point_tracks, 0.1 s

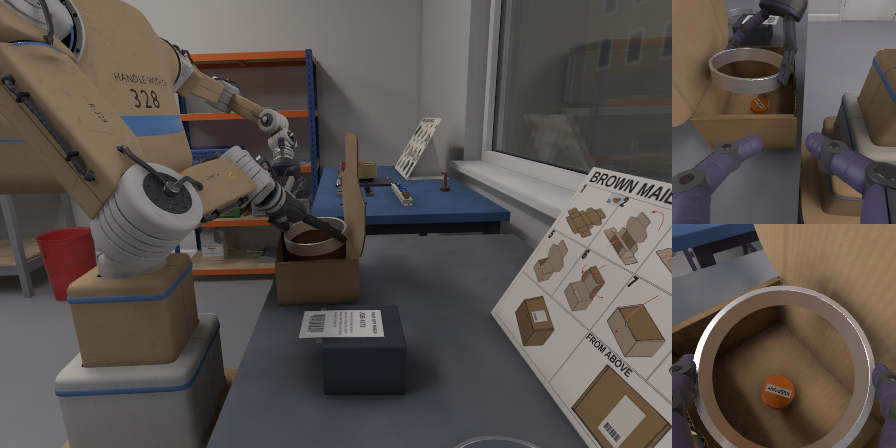R -50 20 891, 46 44 77, 82 12 -56, 126, tips 0 -74 146, 0 74 146. L -131 -79 1073, 12 70 -70, -99 6 -11, 34, tips 0 25 146, 0 -25 147. Base. Camera 364, -3 -96 -26
0: (280.8, 206.2, 0.799)
1: (286.6, 227.9, 0.932)
2: (339.9, 237.1, 0.850)
3: (0.000, -0.074, 0.146)
4: (0.000, 0.074, 0.146)
10: (283.0, 165.0, 1.157)
11: (274.3, 193.3, 1.070)
12: (294.9, 192.1, 1.076)
13: (0.000, 0.025, 0.146)
14: (0.000, -0.025, 0.147)
base: (0.000, 0.000, 0.000)

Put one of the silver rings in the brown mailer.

0: (286.3, 218.3, 0.813)
1: (290.4, 243.8, 0.939)
2: (339.6, 254.1, 0.862)
3: (0.000, -0.040, 0.152)
4: (0.000, 0.023, 0.151)
10: (283.1, 164.9, 1.157)
11: (274.3, 193.3, 1.069)
12: (295.1, 192.1, 1.075)
14: (0.000, -0.024, 0.147)
